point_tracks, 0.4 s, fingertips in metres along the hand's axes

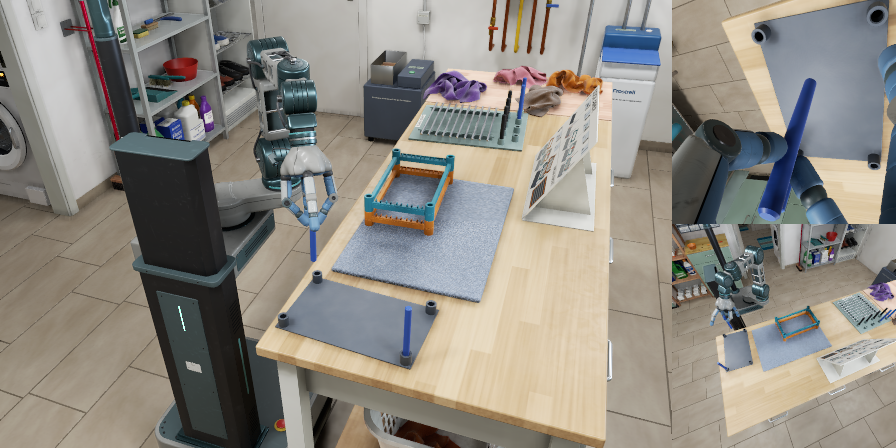R -54 -11 1288, 10 98 15, 99 -11 9, 6, tips 0 -10 156, 97 0 156, 0 15 156, -97 0 156. Base. Camera 1812, -4 -84 -55
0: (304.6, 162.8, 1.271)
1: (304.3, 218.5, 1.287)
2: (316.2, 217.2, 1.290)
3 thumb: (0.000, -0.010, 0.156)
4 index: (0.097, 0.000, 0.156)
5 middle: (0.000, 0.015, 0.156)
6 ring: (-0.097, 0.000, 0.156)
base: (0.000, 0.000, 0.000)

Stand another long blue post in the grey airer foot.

0: (290.4, 180.3, 1.271)
1: (291.7, 235.6, 1.287)
2: (300.8, 234.6, 1.289)
3 thumb: (0.000, 0.018, 0.135)
4 index: (0.098, 0.000, 0.156)
5 middle: (0.000, -0.033, 0.107)
